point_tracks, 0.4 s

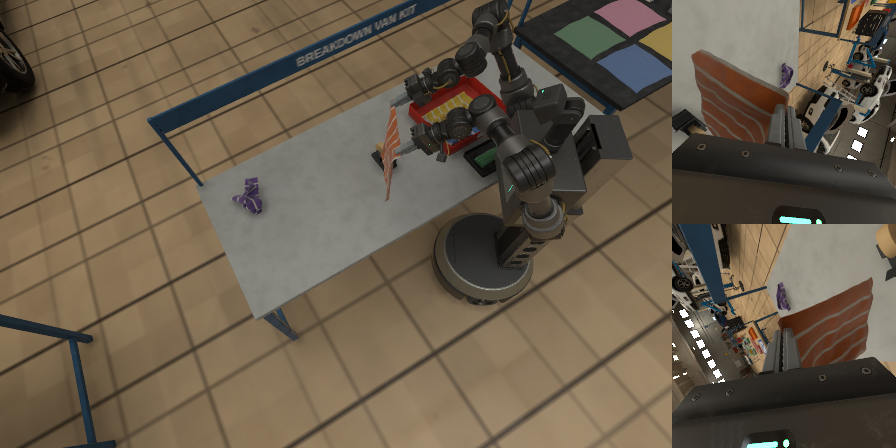R 214 -440 1290, -77 29 57, 64 33 69, 2. L 215 -245 1193, -76 29 58, -64 -34 -68, 2. Base. Camera 1407, -9 -45 -89
0: (423.3, 86.0, 1.222)
1: (391.9, 101.2, 1.283)
2: (395.0, 104.6, 1.298)
10: (431.2, 135.2, 1.124)
11: (396.9, 149.1, 1.186)
12: (400.2, 152.2, 1.201)
base: (0.000, 0.000, 0.000)

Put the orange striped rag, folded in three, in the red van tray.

0: (423.7, 86.0, 1.221)
1: (392.1, 100.9, 1.282)
2: (395.4, 104.5, 1.298)
10: (431.4, 135.2, 1.124)
11: (397.1, 149.2, 1.186)
12: (400.3, 152.1, 1.200)
base: (0.000, 0.000, -0.256)
